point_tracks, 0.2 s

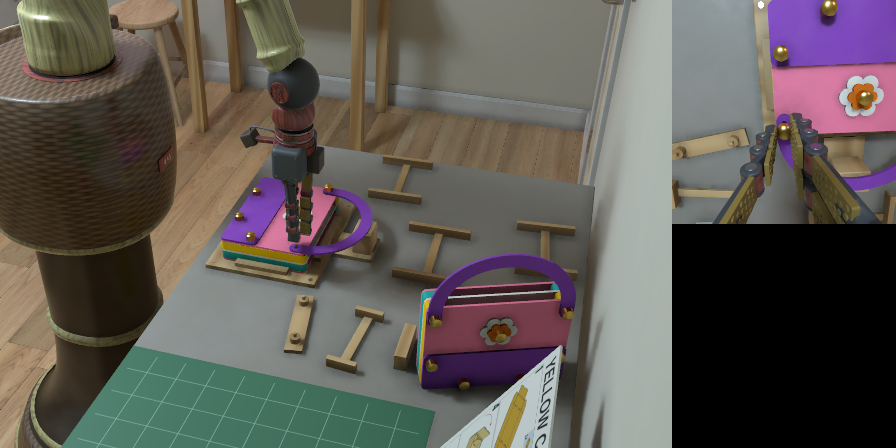R -69 7 1516, -1 82 58, 29 -55 78, 15. Base. Camera 973, 0 -82 -57
0: (294.2, 168.3, 1.447)
1: (292.0, 232.3, 1.502)
2: (298.5, 221.4, 1.530)
base: (0.000, 0.000, 0.000)

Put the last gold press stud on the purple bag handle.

0: (294.1, 172.4, 1.451)
1: (293.4, 233.7, 1.513)
2: (297.1, 227.4, 1.528)
